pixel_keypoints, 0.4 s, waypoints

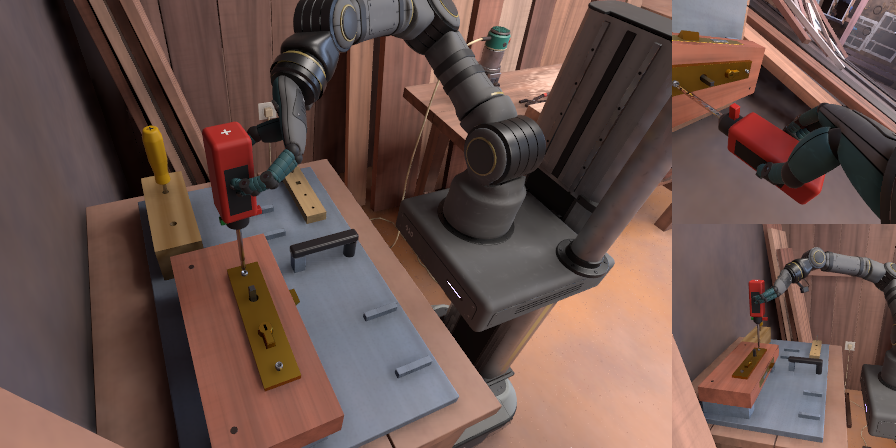R -111 -57 467, -83 56 -4, 50 71 -50, 35, tips 17 15 105, 16 63 105, 3 62 105. Base. Camera 1420, 7 -72 -69

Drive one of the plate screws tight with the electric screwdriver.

R491339489394407494405443507t501538486i501474491m501487496 B500500500
